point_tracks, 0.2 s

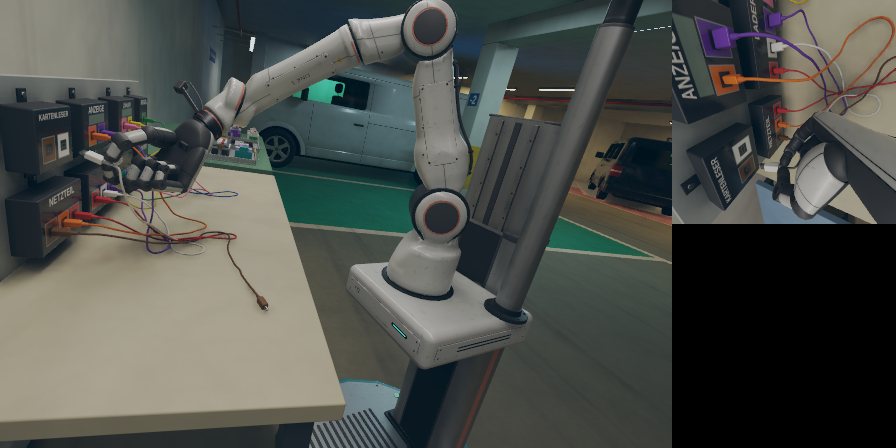R -401 -103 615, -47 24 -85, -37 82 43, 0, tips 24 53 155, 27 77 158, 9 63 89, -15 61 80, -31 59 72. Base. Camera 1210, 18 -93 -31
0: (164.9, 158.1, 0.717)
1: (104.6, 158.4, 0.610)
2: (103.6, 168.8, 0.619)
3: (0.024, 0.053, 0.155)
4: (0.027, 0.077, 0.158)
5: (0.009, 0.063, 0.089)
6: (-0.015, 0.061, 0.080)
7: (-0.031, 0.059, 0.072)
base: (0.000, 0.000, 0.000)

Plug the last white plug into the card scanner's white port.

0: (160.2, 149.2, 0.726)
1: (102.0, 149.1, 0.618)
2: (102.3, 160.2, 0.626)
3: (0.027, 0.073, 0.145)
4: (0.030, 0.057, 0.145)
6: (-0.014, 0.061, 0.080)
7: (-0.030, 0.059, 0.072)
